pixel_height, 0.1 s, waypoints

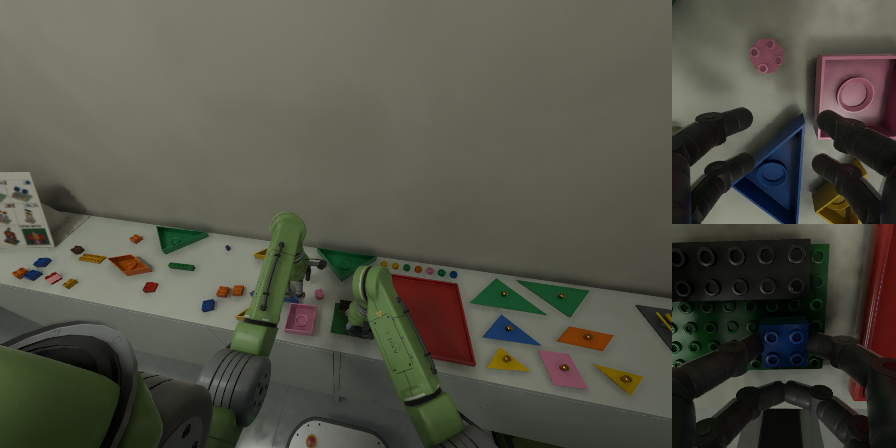R 79 692 267, -1 100 0, 99 1 -16, 25, tips 18 -20 146, 18 21 146, -18 5 141, -18 -5 141. L -114 637 381, 0 100 0, -15 0 -99, 44, tips 18 30 146, 18 -30 146, -18 -30 146, -18 30 146. Base. Camera 722, 0 70 72, 100 0 0

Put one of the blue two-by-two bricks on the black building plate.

R361328028499502500485t500529486i500460479m500479487r500519488 L298284085500500498499t500501500i500500500m500500500 B500500500
